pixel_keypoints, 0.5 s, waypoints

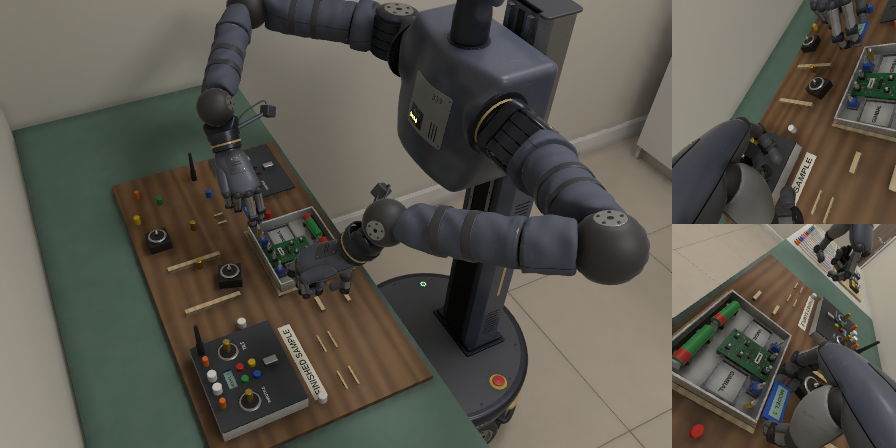R -176 -25 1357, -1 72 69, 44 63 -65, 38, tips 15 19 124, 24 72 125, 6 73 125, -10 43 56, -22 41 51. L -26 116 1149, -1 72 69, 98 13 -12, 15, tips 17 -25 106, 17 -68 108, 6 -44 74, -10 -40 66, -21 -39 60. Base. Camera 1018, 1 -72 -69

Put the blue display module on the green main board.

R443455489442512487450531493t503528492i498485497m500486496r500501500l500500500 L483525500493600500475596499t500500500i500501500m500500500r500500500l500500500 B500500500
